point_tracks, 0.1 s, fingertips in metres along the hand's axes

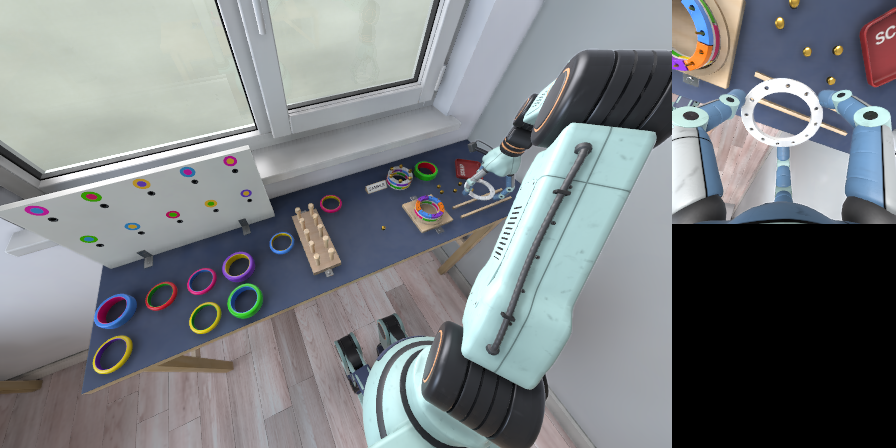R 476 -118 736, 0 56 83, 95 -25 17, 88, tips 0 -54 147, 44 24 147, -44 24 147. Base. Camera 640, 0 -56 -83
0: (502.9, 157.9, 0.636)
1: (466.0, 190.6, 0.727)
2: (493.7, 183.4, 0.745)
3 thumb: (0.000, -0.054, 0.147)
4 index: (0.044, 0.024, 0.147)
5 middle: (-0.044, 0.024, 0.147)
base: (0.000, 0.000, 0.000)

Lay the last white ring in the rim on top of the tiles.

0: (487.3, 161.8, 0.627)
1: (453.9, 194.0, 0.718)
2: (478.2, 187.8, 0.734)
3 thumb: (0.000, -0.045, 0.146)
4 index: (0.031, 0.017, 0.145)
5 middle: (-0.031, 0.017, 0.145)
